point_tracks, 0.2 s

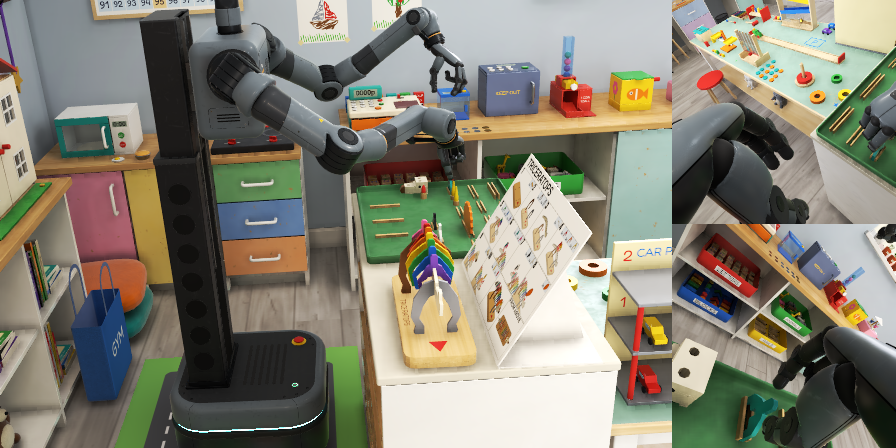R 328 -150 2150, 22 86 46, 29 -51 81, 15, tips 17 25 123, 26 69 125, 6 44 74, -13 40 66. L 325 -403 2265, -16 97 16, -93 -21 31, 42, tips 17 -17 124, 26 -76 125, 6 -76 124, -13 -40 66. Base. Camera 814, -6 -91 -40
0: (443.8, 131.7, 2.095)
1: (449.4, 173.1, 2.136)
2: (451.4, 167.5, 2.165)
3: (0.017, 0.025, 0.123)
4: (0.026, 0.069, 0.125)
5: (0.006, 0.044, 0.074)
6: (-0.013, 0.040, 0.066)
10: (451.2, 47.8, 2.245)
11: (433.6, 86.8, 2.274)
12: (453.8, 89.9, 2.255)
13: (0.017, -0.017, 0.124)
14: (0.026, -0.076, 0.125)
15: (0.006, -0.076, 0.124)
16: (-0.013, -0.040, 0.066)
base: (0.000, 0.000, 0.000)

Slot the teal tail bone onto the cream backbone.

0: (443.7, 134.9, 2.098)
1: (449.5, 175.8, 2.141)
2: (451.3, 170.7, 2.167)
3: (0.017, 0.027, 0.123)
4: (0.026, 0.066, 0.125)
10: (451.1, 47.8, 2.245)
11: (433.5, 86.7, 2.274)
12: (453.7, 89.9, 2.255)
14: (0.027, -0.076, 0.125)
15: (0.006, -0.077, 0.124)
